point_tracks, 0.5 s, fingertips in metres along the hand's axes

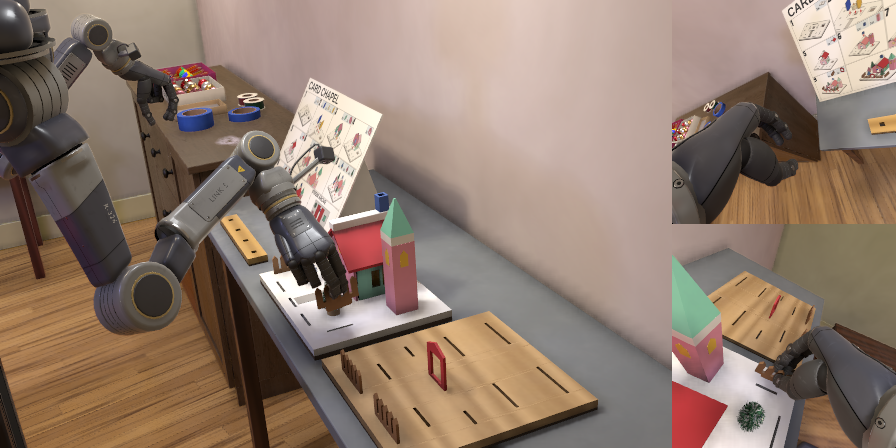R -2 97 1202, 34 83 43, 37 30 -88, 0, tips 15 39 124, 24 53 126, 7 54 126, -10 41 58, -22 41 53. L -393 -238 1728, 9 92 39, -69 34 -64, 28, tips 15 -25 124, 24 -68 125, 6 -68 125, -10 -40 66, -21 -39 59. Base. Camera 635, -9 -92 -39
0: (306.0, 221.0, 1.150)
1: (331.5, 283.0, 1.211)
2: (336.3, 287.8, 1.193)
3 thumb: (0.015, 0.039, 0.124)
4 index: (0.024, 0.053, 0.126)
5 middle: (0.007, 0.054, 0.126)
6 ring: (-0.010, 0.041, 0.058)
7 little: (-0.022, 0.041, 0.053)
10: (149.3, 62.6, 1.682)
11: (149.9, 118.9, 1.713)
12: (167.9, 113.6, 1.744)
13 thumb: (0.015, -0.025, 0.124)
14 index: (0.024, -0.068, 0.125)
15 middle: (0.006, -0.068, 0.125)
16 ring: (-0.010, -0.040, 0.066)
17 little: (-0.021, -0.039, 0.059)
base: (0.000, 0.000, 0.000)

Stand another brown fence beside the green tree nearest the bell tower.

0: (306.4, 236.7, 1.168)
1: (331.9, 297.4, 1.227)
2: (336.2, 302.4, 1.210)
3 thumb: (0.017, 0.047, 0.122)
4 index: (0.023, 0.049, 0.124)
5 middle: (0.006, 0.049, 0.124)
6 ring: (-0.011, 0.041, 0.057)
7 little: (-0.021, 0.040, 0.053)
10: (149.1, 62.6, 1.681)
11: (149.9, 118.9, 1.713)
12: (167.8, 113.6, 1.743)
13 thumb: (0.015, -0.026, 0.124)
